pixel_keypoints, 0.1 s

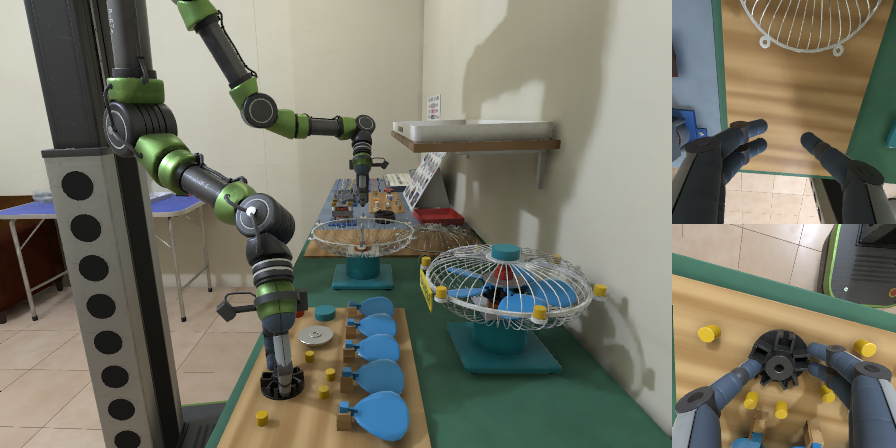R -84 230 623, 3 97 25, -26 -24 94, 49, tips 0 -33 145, 12 33 146, -12 33 146. L 88 -79 1325, 3 97 25, -7 25 -97, 36, tips 0 27 146, 12 -26 146, -12 -26 147. Base. Camera 407, -3 -97 -25

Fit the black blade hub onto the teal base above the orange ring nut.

R440600496447722508442692486t500508499i500494499m500492499 L525408500526465504526460496t500500500i500501500m500500500 B500500500
